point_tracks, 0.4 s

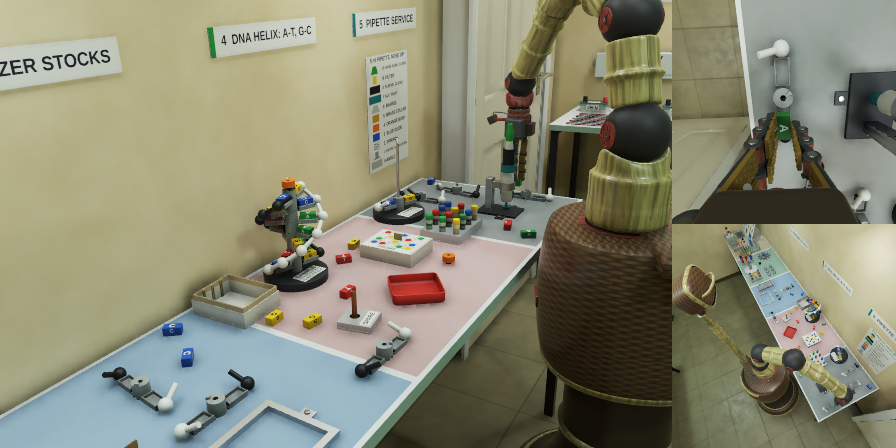R 545 -148 1824, 6 93 35, -57 32 -76, 17. Base. Camera 603, -5 -93 -35
0: (516.5, 135.2, 1.782)
1: (516.5, 172.5, 1.838)
2: (512.3, 175.7, 1.810)
base: (0.000, 0.000, 0.000)

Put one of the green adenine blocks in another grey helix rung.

0: (516.3, 143.4, 1.792)
1: (515.7, 180.6, 1.846)
2: (512.1, 183.3, 1.822)
